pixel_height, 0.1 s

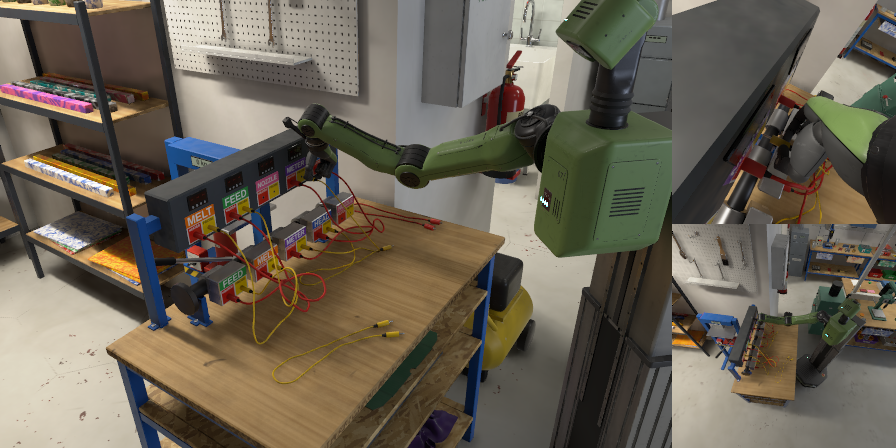R -89 641 1458, -32 94 -7, 54 25 80, 0, tips 19 36 106, 19 57 108, 7 45 62, -10 44 55. Base. Camera 855, -2 47 88, 100 3 0

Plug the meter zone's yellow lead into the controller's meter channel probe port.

R310181214499499501500t501511495i502488492m500500500r500499500 B500500500
